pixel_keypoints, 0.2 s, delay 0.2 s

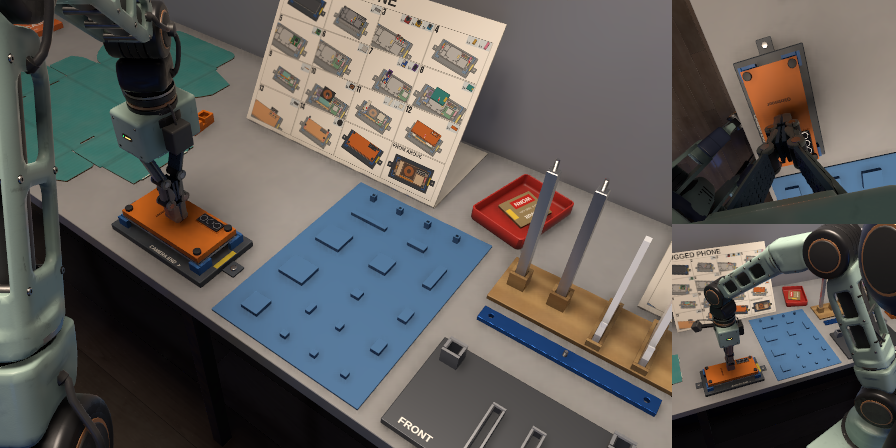R -239 -24 912, -2 73 68, 61 -53 58, 0. Base. Camera 671, 1 -73 -68

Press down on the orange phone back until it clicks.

R326389513334492510347478513 B500500500
